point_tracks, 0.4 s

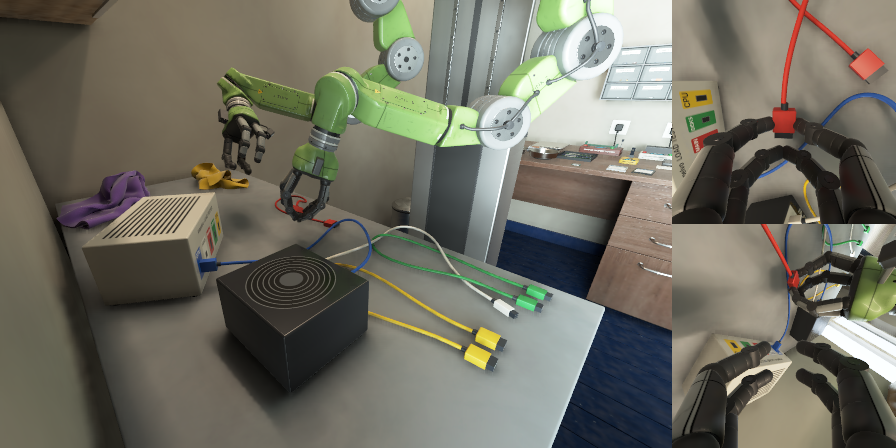R -203 -141 683, 23 86 -46, 65 -49 -59, 27, tips 18 -22 147, 18 21 146, -18 21 147, -18 -21 146. L -81 -25 660, -35 86 37, 93 27 25, 18, tips 18 17 145, 18 -17 146, -18 -5 145, -18 4 145. Base. Camera 325, -2 -91 -41
0: (239.7, 122.2, 0.739)
1: (239.3, 166.3, 0.697)
2: (249.2, 153.4, 0.669)
3: (0.018, -0.022, 0.147)
4: (0.018, 0.021, 0.146)
5: (-0.018, 0.021, 0.147)
6: (-0.018, -0.021, 0.146)
10: (315.9, 159.3, 0.616)
11: (305.9, 213.8, 0.665)
12: (289.0, 208.8, 0.655)
13: (0.018, 0.017, 0.145)
14: (0.018, -0.017, 0.146)
15: (-0.018, -0.005, 0.145)
16: (-0.018, 0.004, 0.145)
base: (0.000, 0.000, 0.000)

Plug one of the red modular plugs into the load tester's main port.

0: (239.3, 148.2, 0.701)
1: (247.3, 193.9, 0.656)
2: (258.0, 178.9, 0.631)
4: (0.018, 0.022, 0.147)
5: (-0.018, 0.022, 0.147)
6: (-0.018, -0.022, 0.146)
10: (299.7, 166.7, 0.547)
11: (272.9, 220.3, 0.593)
12: (262.8, 213.7, 0.591)
13: (0.018, -0.016, 0.127)
14: (0.018, 0.028, 0.117)
15: (-0.018, 0.035, 0.112)
16: (-0.018, -0.037, 0.112)
